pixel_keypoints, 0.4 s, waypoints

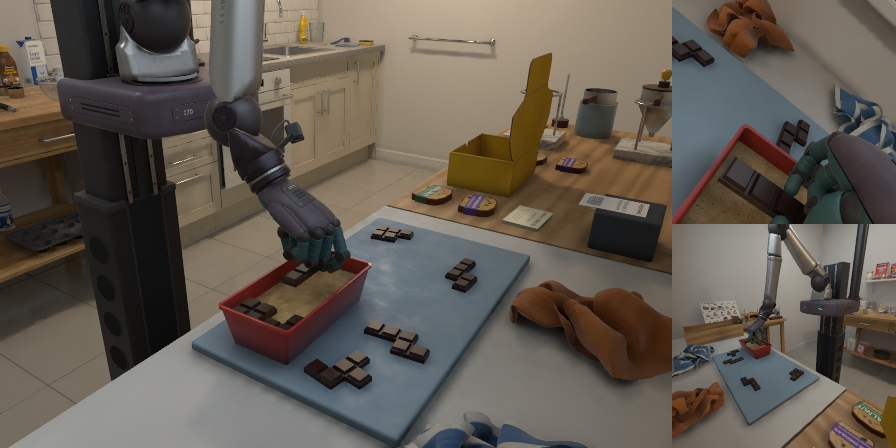R -33 67 769, -1 91 42, 86 22 -46, 9, tips 18 30 106, 18 64 107, 6 45 63, -10 43 56, -22 42 51. Base. Camera 450, 1 -92 -40

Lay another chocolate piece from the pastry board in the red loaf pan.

R475455502471569499482575505t500505497i501494497m500500500r500500500l501499500 B500500500
